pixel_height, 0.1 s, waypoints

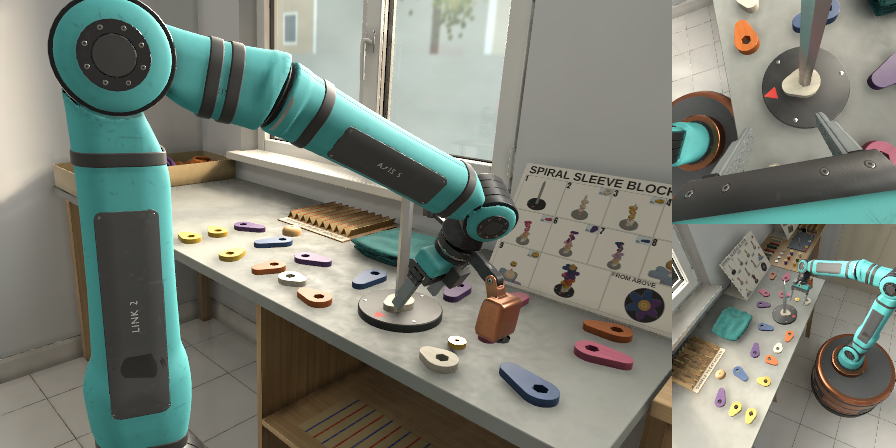R 160 385 875, -34 85 41, 76 -1 65, 85. Base. Camera 467, 1 28 96, 100 -3 0

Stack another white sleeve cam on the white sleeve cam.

R426298087496437496500 B501500500
